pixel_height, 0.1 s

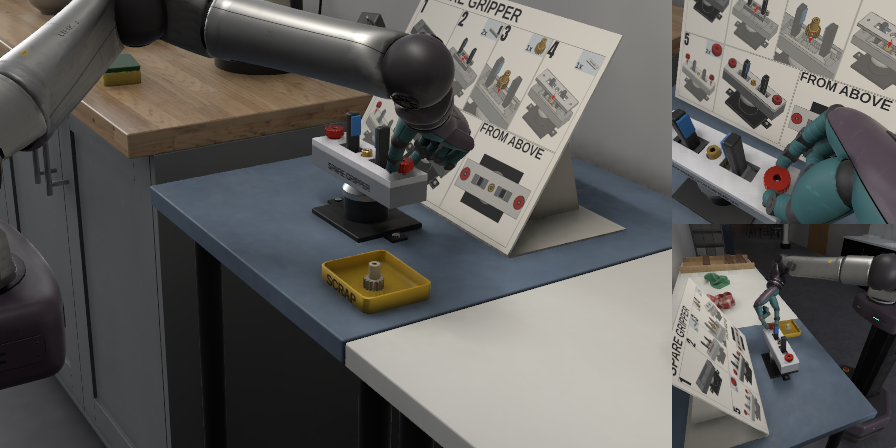R 90 465 1312, -36 82 44, 75 -2 66, 12, tips 15 27 124, 15 63 126, 7 45 62, -10 43 56, -22 42 51. Base. Camera 577, 0 39 92, 100 -1 0

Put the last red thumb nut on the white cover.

R405159112500500500504t500496500i500504500m500500500r500500500l500500500 B500500500
